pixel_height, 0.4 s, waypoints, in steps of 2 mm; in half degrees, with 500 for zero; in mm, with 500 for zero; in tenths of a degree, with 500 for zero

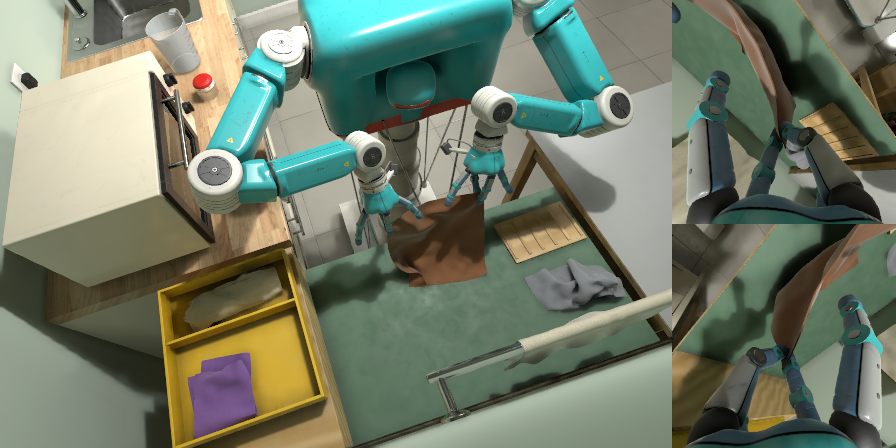R 8 842 424, 19 91 -37, 30 -41 -86, 0, tips 0 -4 123, 76 0 122, 0 3 127, -76 0 122. L 220 838 491, -5 89 -45, -29 41 86, 0, tips 0 1 124, 76 0 122, 0 -6 127, -80 0 121. Base. Camera 1773, -12 88 46, 99 14 0

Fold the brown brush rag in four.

R397232494511479506501t500519486i500500500m500466475r499500500 L482182496513481506500t500480486i500500500m500535476r496500498 B500500500
